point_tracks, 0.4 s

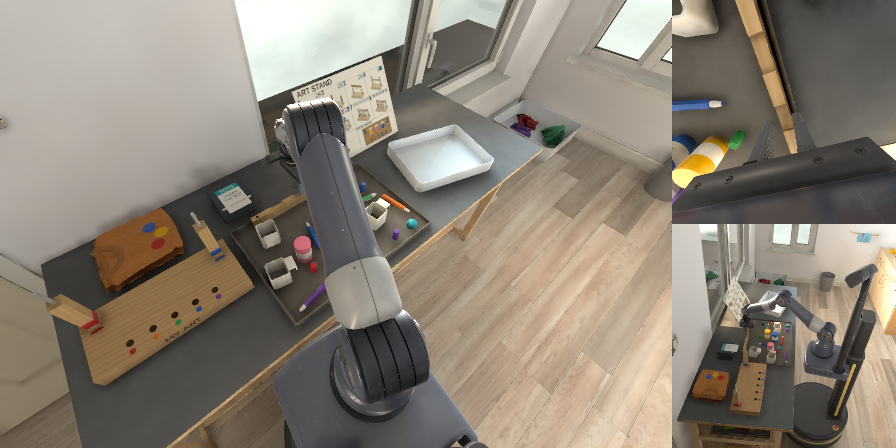R -127 -122 980, 1 60 80, -63 -62 47, 26. Base. Camera 784, 0 -60 -80
0: (293.0, 159.1, 0.884)
1: (301.3, 190.8, 0.969)
2: (293.4, 183.0, 0.991)
base: (0.000, 0.000, 0.000)

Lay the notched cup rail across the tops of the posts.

0: (294.6, 167.6, 0.911)
1: (302.5, 197.6, 0.996)
2: (294.8, 189.9, 1.018)
